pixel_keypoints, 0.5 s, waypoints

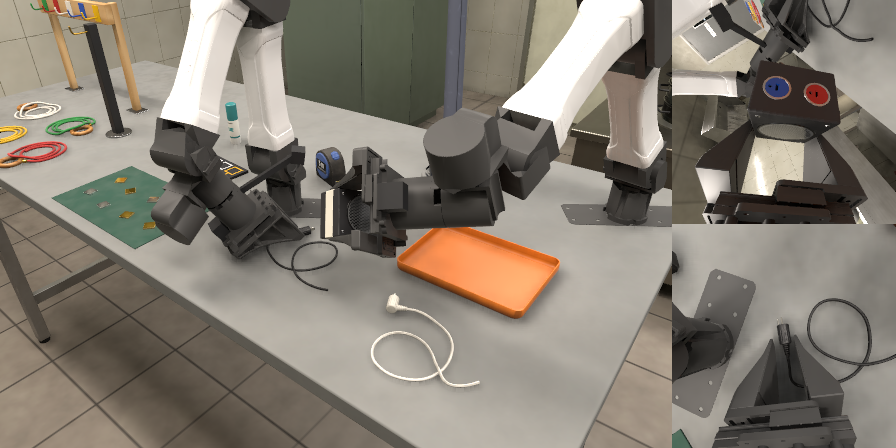R -69 10 891, 52 59 62, 41 46 -79, 27. L 4 -12 665, -91 4 41, -2 99 -15, 60. Camera 488, -4 -85 -52

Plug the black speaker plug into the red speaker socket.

R413439495456502485460512506 L595476500503526502503444499
